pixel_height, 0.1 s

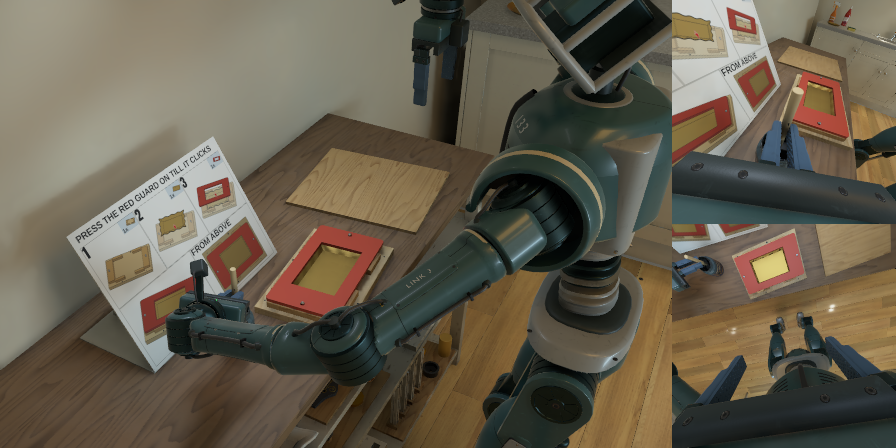R 166 500 1116, 0 100 0, 49 0 87, 110. L -189 869 997, 21 43 88, 97 1 -24, 10. Base. Camera 999, 0 58 82, 100 0 0

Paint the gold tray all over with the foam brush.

R434083499 L232296130500500500490 B500500500
